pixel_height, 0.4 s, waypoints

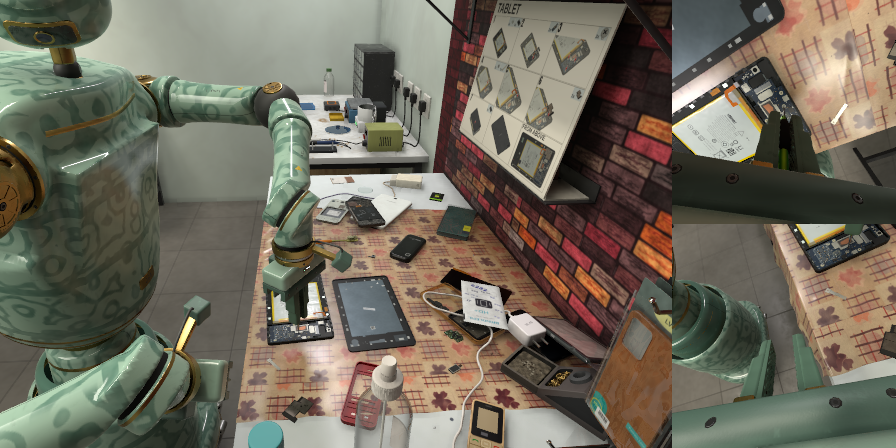R -184 491 426, 2 73 68, 100 1 -4, 20. L -61 497 570, 2 100 0, -55 1 -83, 10. Base. Camera 553, 1 48 88, 100 -1 0

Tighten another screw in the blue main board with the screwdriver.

R206375062499500499500 L297315049502608501490 B500500500
